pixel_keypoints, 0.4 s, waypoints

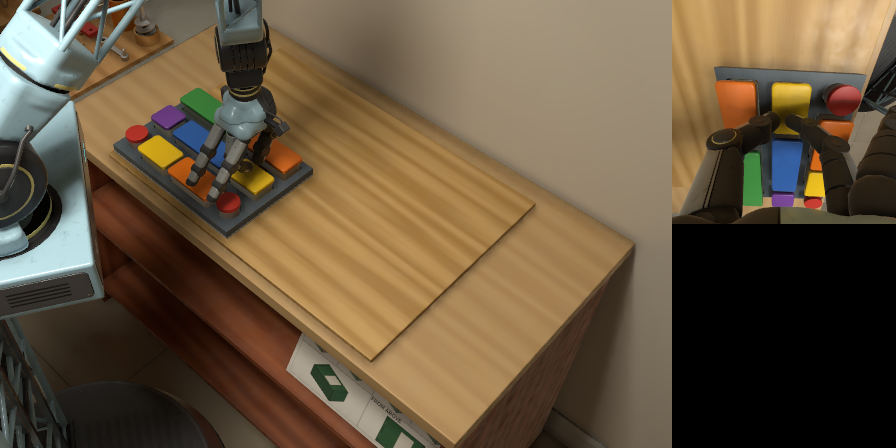R -169 -128 1630, -1 65 76, -68 55 -48, 5, tips 0 -17 176, 30 128 154, 0 11 178, -30 127 155. Base. Camera 1243, 2 -66 -75

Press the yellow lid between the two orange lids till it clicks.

R409356509419415509408427508t500500499i500501499r500501499 B500500500
